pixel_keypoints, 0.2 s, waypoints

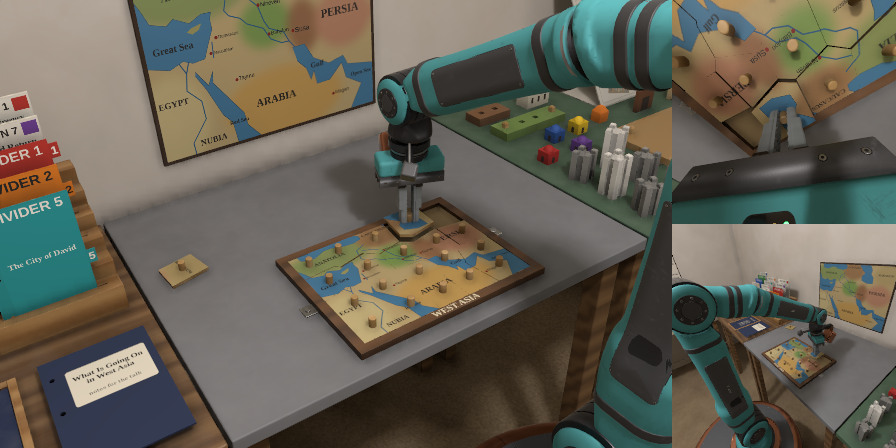R 129 -17 1216, 5 83 55, -99 12 -9, 10. Camera 702, -6 -83 -55

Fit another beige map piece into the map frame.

R572395501577484500566487501
